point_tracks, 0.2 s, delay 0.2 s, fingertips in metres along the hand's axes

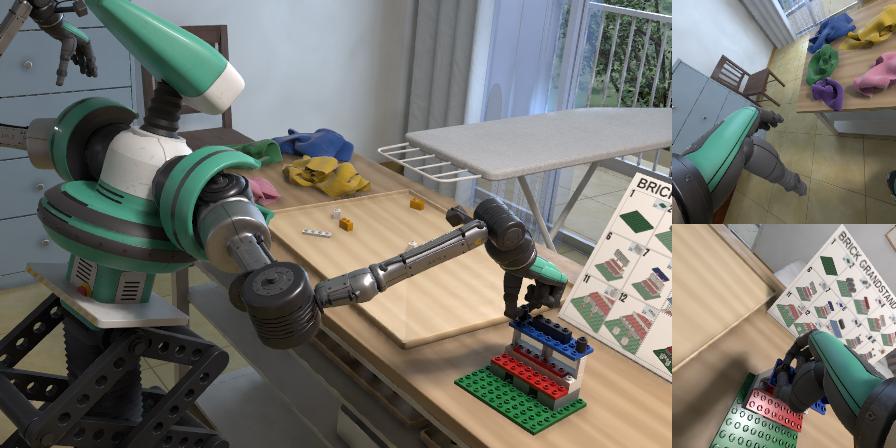R 304 149 1289, -1 92 39, 79 -24 57, 4, tips 17 33 106, 18 59 108, 6 45 63, -10 43 56, -22 42 51. L -592 -337 1829, -7 92 38, -35 33 -88, 96, tips 15 12 123, 21 -106 124, 4 -106 125, -13 -107 122, -28 -104 102. Base. Camera 719, 5 -92 -39
0: (531.8, 248.1, 1.242)
1: (519.0, 317.9, 1.282)
2: (528.7, 313.4, 1.296)
3 thumb: (0.017, 0.033, 0.106)
4 index: (0.018, 0.059, 0.108)
5 middle: (0.006, 0.045, 0.063)
6 ring: (-0.010, 0.043, 0.056)
7 little: (-0.022, 0.042, 0.051)
10: (72.8, 21.7, 1.783)
11: (59.2, 79.7, 1.778)
12: (91.4, 71.0, 1.879)
13 thumb: (0.015, 0.012, 0.123)
14 index: (0.021, -0.106, 0.124)
15 middle: (0.004, -0.106, 0.125)
16 ring: (-0.013, -0.107, 0.122)
17 little: (-0.028, -0.104, 0.102)
base: (0.000, 0.000, 0.000)

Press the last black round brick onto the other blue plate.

0: (531.6, 249.8, 1.244)
1: (519.5, 319.1, 1.285)
2: (527.8, 315.3, 1.297)
3 thumb: (0.018, 0.041, 0.102)
4 index: (0.020, 0.048, 0.102)
5 middle: (0.006, 0.044, 0.063)
7 little: (-0.022, 0.042, 0.052)
10: (72.9, 21.7, 1.783)
11: (59.3, 79.7, 1.778)
12: (91.6, 71.0, 1.879)
